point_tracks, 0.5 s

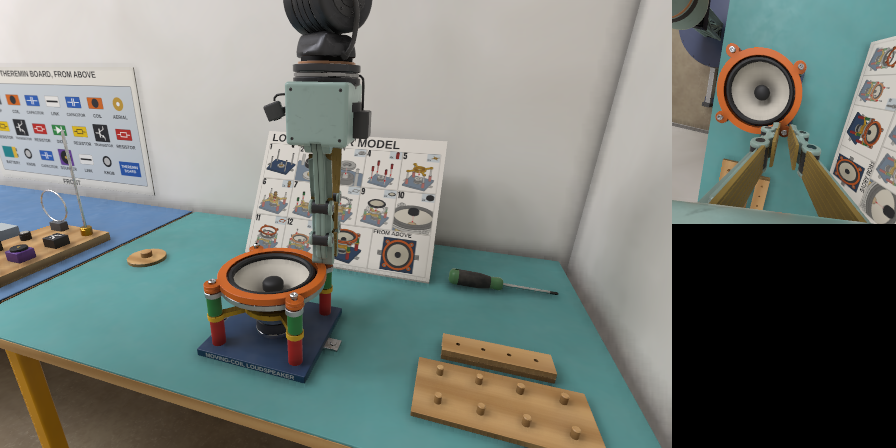R -16 34 575, -2 93 36, 21 -35 91, 18. Camera 375, 2 -93 -36
0: (325.1, 169.4, 0.533)
1: (321.7, 249.4, 0.558)
2: (327.3, 239.8, 0.593)

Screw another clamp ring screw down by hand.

0: (325.2, 170.1, 0.533)
1: (323.4, 248.6, 0.563)
2: (326.0, 241.7, 0.588)
